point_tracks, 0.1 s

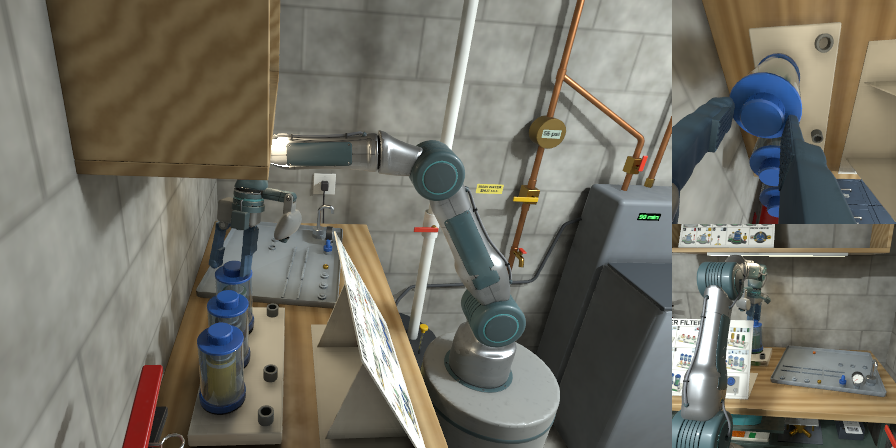R -201 98 984, -13 96 23, 97 17 -20, 53. Base. Camera 720, 7 -90 -42
0: (246.3, 214.4, 0.956)
1: (226.1, 265.1, 0.991)
2: (257.5, 271.7, 0.977)
base: (0.000, 0.000, 0.000)

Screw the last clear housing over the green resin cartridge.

0: (243.0, 212.5, 0.961)
1: (227.0, 266.3, 0.988)
2: (261.1, 264.6, 1.004)
